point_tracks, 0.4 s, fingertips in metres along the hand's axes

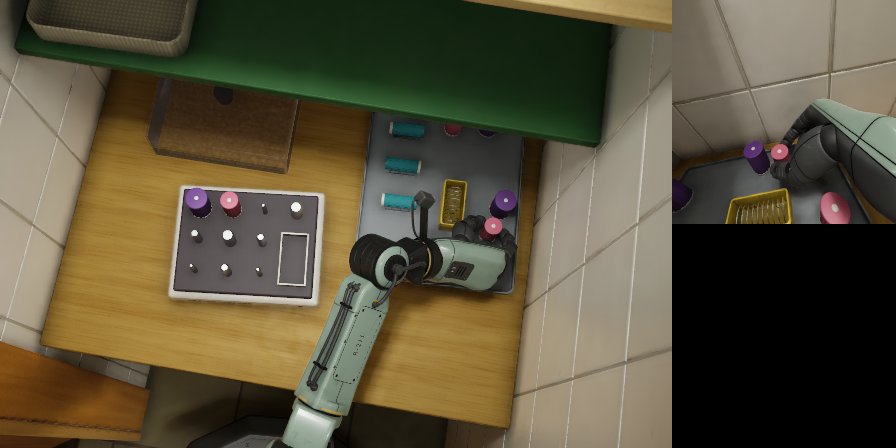R 260 10 1411, 37 -40 84, 85 50 -13, 13, tips 20 33 149, 21 77 150, 8 53 89, -13 48 79. Base. Camera 2273, 0 -26 -97
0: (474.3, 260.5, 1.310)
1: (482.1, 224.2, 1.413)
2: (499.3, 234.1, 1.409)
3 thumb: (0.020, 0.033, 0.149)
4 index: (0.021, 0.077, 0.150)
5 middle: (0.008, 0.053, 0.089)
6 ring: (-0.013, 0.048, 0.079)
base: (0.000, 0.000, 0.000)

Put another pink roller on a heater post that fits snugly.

0: (474.3, 256.9, 1.284)
1: (485.2, 222.0, 1.386)
2: (495.9, 228.0, 1.384)
3 thumb: (0.022, 0.051, 0.144)
4 index: (0.023, 0.061, 0.145)
5 middle: (0.008, 0.052, 0.082)
6 ring: (-0.013, 0.048, 0.073)
